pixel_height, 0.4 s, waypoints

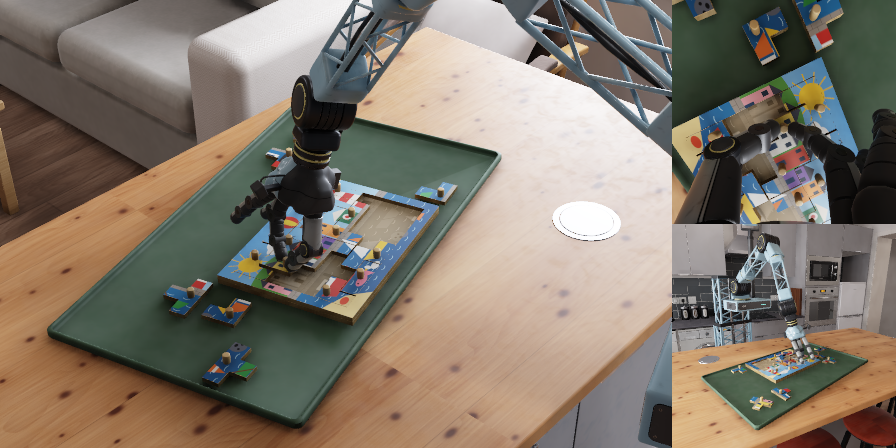R -107 1110 1468, -25 96 -9, -56 -6 83, 9, tips 0 -17 176, 30 116 164, 0 15 178, -30 117 164. Base. Camera 1160, -1 58 81, 100 3 0

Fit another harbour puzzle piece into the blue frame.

R287255047500502501491t500502500i500500500m500497499r500504497 B500500500
